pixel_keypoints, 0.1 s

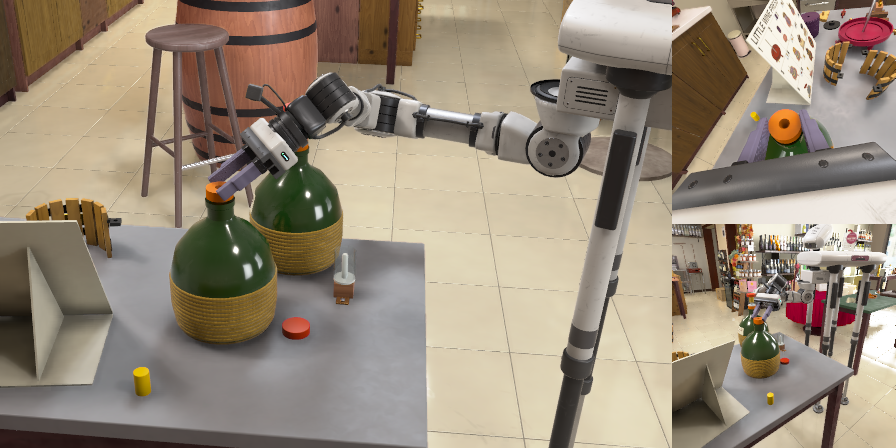R -183 -62 1310, -78 62 -3, -38 -44 81, 42. Base. Camera 819, 2 -88 -47

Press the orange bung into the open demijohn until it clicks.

R441382503388463508380444502 B500500500
